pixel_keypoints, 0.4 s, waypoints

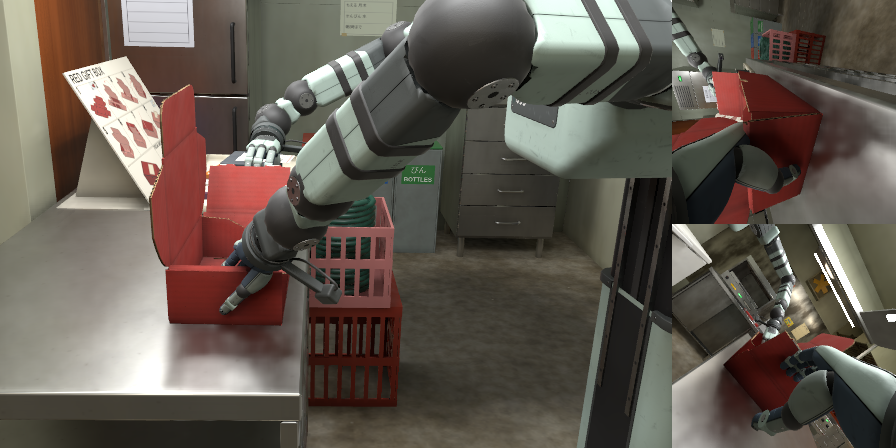R -124 -57 1139, -10 95 -30, 2 -30 -95, 64, tips 12 1 105, 18 78 106, 4 78 105, -11 78 102. L -139 103 851, -60 76 25, 1 32 -95, 6, tips 13 -31 103, 18 -49 104, 3 -50 105, -11 -50 102. Base. Camera 1244, 2 -95 -31

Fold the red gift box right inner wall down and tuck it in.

R433336440426450458421432447t500497500i500503500m500505500r500503500 L446520503391631506393621500t501489497i500504499m500503499r500501500 B500500500
